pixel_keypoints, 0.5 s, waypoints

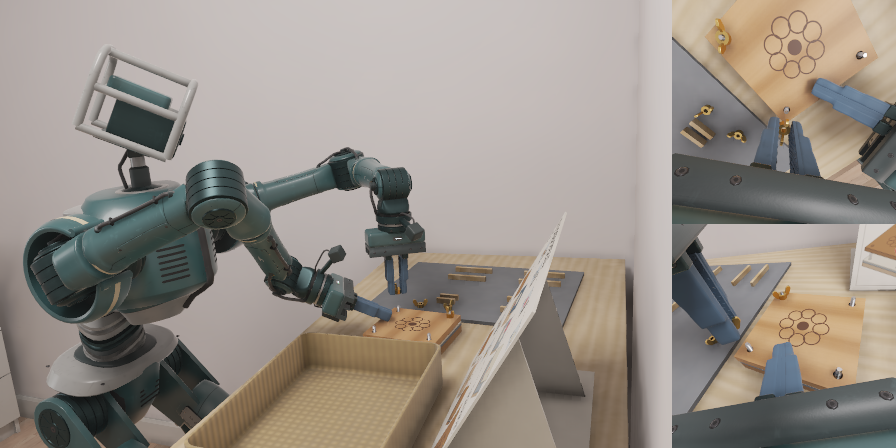R 93 173 1203, 93 37 8, 0 22 -97, 0. L 122 126 1245, 7 97 24, -99 10 -12, 13. Base. Camera 493, -9 -97 -22

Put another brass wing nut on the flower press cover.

R491609501546644503547650503 L558512499556599500566597498 B500500500
